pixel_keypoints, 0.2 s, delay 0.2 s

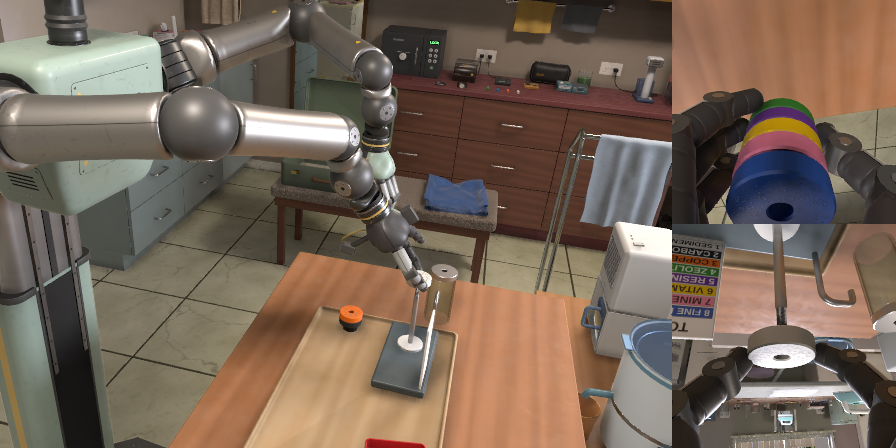R 154 94 1123, 54 75 37, 1 -44 90, 40, tips 0 -31 145, 23 102 130, 0 27 146, -23 101 130. L 75 -31 1347, -5 89 44, -87 -26 42, 41, tips 0 28 145, 23 -23 146, 0 -30 147, -23 -21 145. Base. Camera 760, 6 -90 -44

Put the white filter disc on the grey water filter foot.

R549508506582590511579572500t500517495i500501500m500474491r500502498 L537403500523474498542481502t500491498i500502499m500512497r500500500 B500500500
